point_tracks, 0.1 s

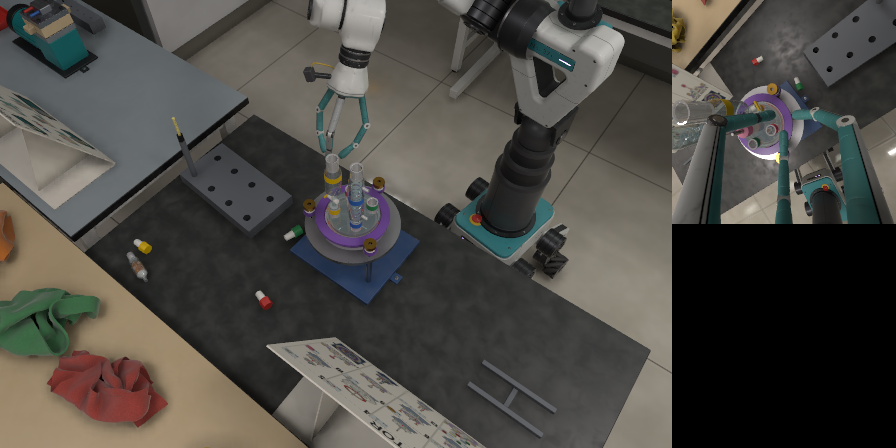R -8 -154 1153, -20 78 59, 28 -53 80, 30, tips 0 -22 199, 19 11 200, -19 10 200. Base. Camera 1130, -2 -57 -82
0: (342.9, 100.6, 1.082)
1: (327.7, 156.5, 1.132)
2: (334.4, 146.7, 1.173)
3: (0.000, -0.022, 0.199)
4: (0.019, 0.011, 0.200)
5: (-0.019, 0.010, 0.200)
base: (0.000, 0.000, 0.000)

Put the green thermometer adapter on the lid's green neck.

0: (335.0, 108.6, 1.135)
1: (314.6, 160.1, 1.181)
2: (331.4, 157.1, 1.214)
5: (-0.019, 0.011, 0.199)
